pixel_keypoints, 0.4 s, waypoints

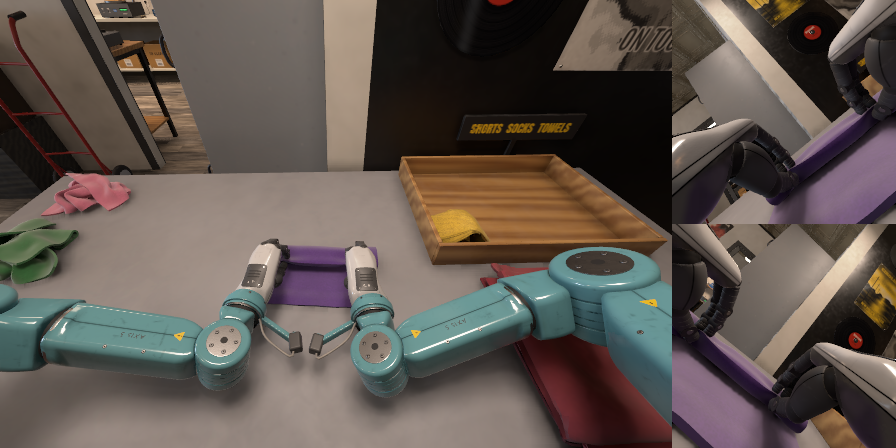R 32 80 539, -7 4 100, 2 -100 4, 6, tips 15 35 125, 21 55 126, 4 56 126. L -109 76 543, 11 4 99, -2 100 -4, 5, tips 15 -37 124, 21 -56 126, 4 -56 126. Base. Head 0 43. Camera 1281, 0 -73 -68

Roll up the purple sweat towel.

R525568495514571496516541497t500494500i500509500m500508500 L423563497446567497447538498t500507500i500492500m500492500
